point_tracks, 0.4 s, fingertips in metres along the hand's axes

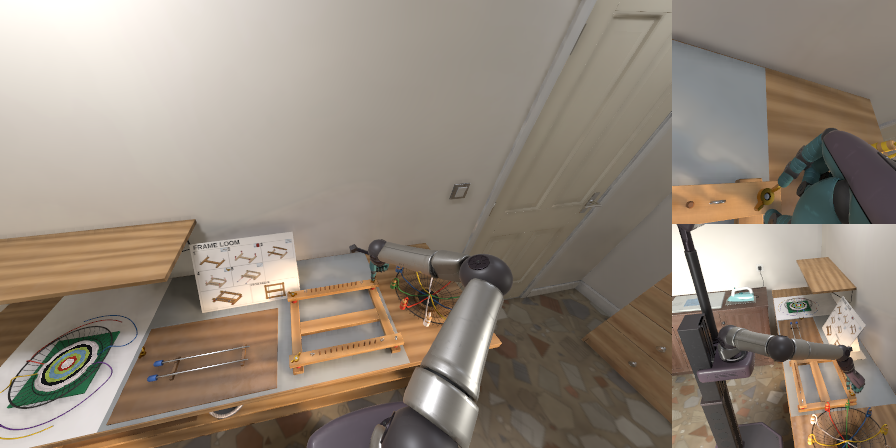R 168 228 994, -6 89 45, 36 -40 84, 13, tips 15 27 124, 15 67 125, 7 43 74, -10 41 66, -21 39 60. Base. Camera 888, 0 -80 -60
0: (376.7, 251.9, 0.940)
1: (372.1, 276.6, 0.980)
2: (373.7, 272.2, 1.008)
3 thumb: (0.015, 0.027, 0.124)
4 index: (0.015, 0.067, 0.125)
5 middle: (0.007, 0.043, 0.074)
6 ring: (-0.010, 0.041, 0.066)
7 little: (-0.021, 0.039, 0.060)
base: (0.000, 0.000, 0.000)

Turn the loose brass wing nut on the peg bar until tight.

0: (376.2, 255.2, 0.954)
1: (372.1, 279.4, 0.995)
2: (373.2, 274.8, 1.023)
3 thumb: (0.014, 0.027, 0.124)
7 little: (-0.022, 0.039, 0.060)
